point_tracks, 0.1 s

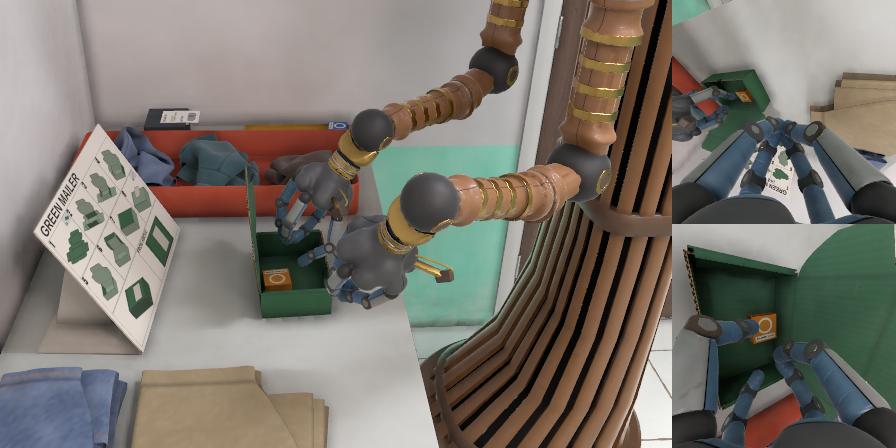R -104 27 1586, -62 73 30, -69 -68 25, 44, tips 0 -60 179, 0 -8 168, -7 3 170, -59 0 179. L 12 107 1295, -41 48 77, 50 83 -26, 0, tips 0 7 179, 11 -1 181, 3 -12 181, -7 -4 179. Base. Camera 976, 2 -85 -53
0: (319.6, 192.4, 1.551)
1: (293.9, 247.6, 1.578)
2: (272.6, 225.8, 1.594)
3: (0.000, -0.060, 0.179)
4: (0.000, -0.008, 0.168)
5: (-0.007, 0.003, 0.170)
6: (-0.059, 0.000, 0.179)
10: (375.1, 255.2, 1.202)
11: (345.3, 293.5, 1.292)
12: (339.2, 283.1, 1.297)
13: (0.000, 0.007, 0.179)
14: (0.011, -0.001, 0.181)
15: (0.003, -0.012, 0.181)
16: (-0.007, -0.004, 0.179)
base: (0.000, 0.000, 0.000)

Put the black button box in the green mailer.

0: (335.9, 167.1, 1.567)
1: (308.7, 220.0, 1.598)
2: (292.4, 203.9, 1.611)
3: (0.000, -0.060, 0.178)
4: (-0.010, 0.000, 0.161)
5: (0.001, -0.009, 0.161)
6: (-0.060, 0.001, 0.179)
10: (375.6, 254.6, 1.202)
11: (345.7, 293.1, 1.292)
12: (339.6, 282.7, 1.298)
13: (0.000, -0.020, 0.160)
14: (-0.031, 0.000, 0.149)
15: (0.000, 0.029, 0.149)
16: (0.030, 0.000, 0.150)
